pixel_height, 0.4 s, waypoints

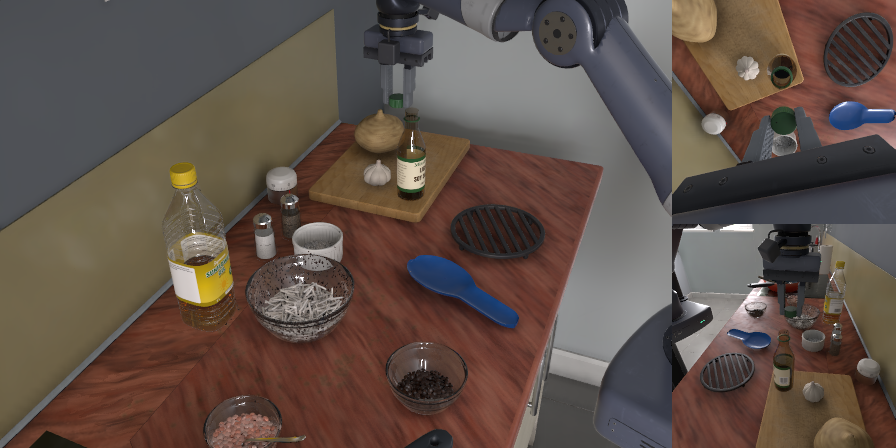R 87 514 1170, 0 100 -1, 86 0 -51, 29. Camera 757, -3 55 83, 100 5 0

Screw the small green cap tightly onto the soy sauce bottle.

R411093237500411500471
